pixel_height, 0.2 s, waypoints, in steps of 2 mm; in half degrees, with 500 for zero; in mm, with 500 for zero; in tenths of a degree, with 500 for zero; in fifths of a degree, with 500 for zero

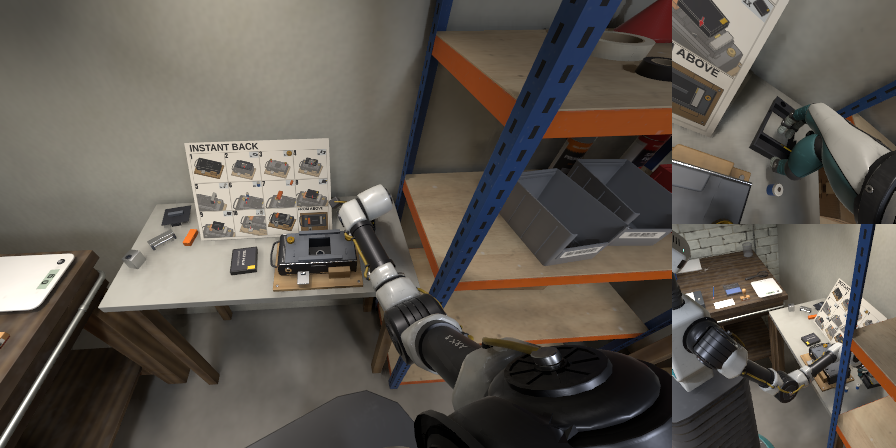R 87 644 637, 0 100 8, 5 -8 100, 40, tips 15 20 124, 24 74 126, 6 75 126, -10 41 66, -22 39 60. Base. Head -26 46. Camera 1537, 0 72 69, 100 0 0

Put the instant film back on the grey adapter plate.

R361223438500500500501t500499501i499500500l500500500 B500500500
